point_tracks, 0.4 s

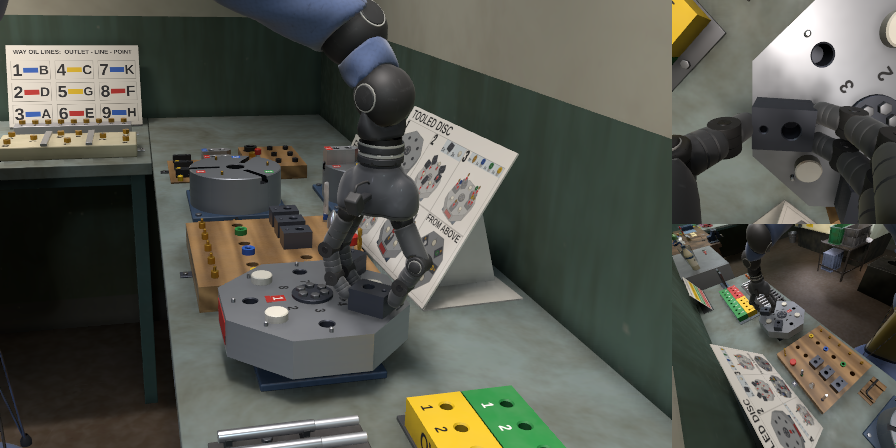R 50 87 1038, -4 94 33, -86 -20 47, 47, tips 0 -36 176, 15 34 178, -15 34 178. Camera 1356, 3 -94 -33
0: (376.7, 203.4, 0.998)
1: (393.7, 292.9, 1.022)
2: (350.2, 281.0, 1.054)
3: (0.000, -0.036, 0.176)
4: (0.015, 0.034, 0.178)
5: (-0.015, 0.034, 0.178)

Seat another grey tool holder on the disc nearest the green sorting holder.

0: (376.1, 207.8, 1.000)
1: (388.2, 295.7, 1.028)
2: (354.5, 286.4, 1.052)
3: (0.000, -0.017, 0.171)
4: (0.015, 0.018, 0.174)
5: (-0.015, 0.018, 0.174)
